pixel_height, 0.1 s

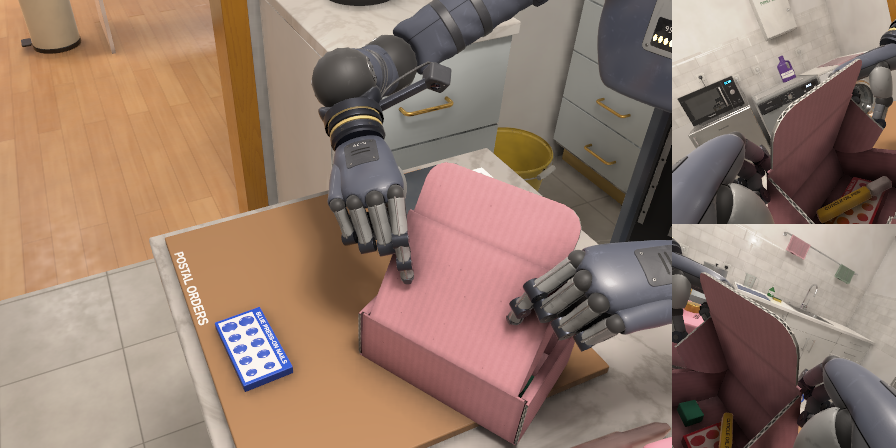R 63 450 492, 27 86 -44, -7 -44 -90, 28, tips 16 18 124, 15 78 125, 6 43 74, -10 40 66, -21 39 59. L 184 442 405, -47 86 19, 87 42 26, 29, tips 14 -17 124, 14 -78 125, 6 -43 73, -10 -40 65, -22 -39 59. Base. Camera 574, -1 63 78, 100 2 0

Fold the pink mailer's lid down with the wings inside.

R400268111491500503498t500501501i500498500m500500500r500500500l500500499 L543320118498501500498t501499500i501502500m500500500r500500500l500500501 B500500500
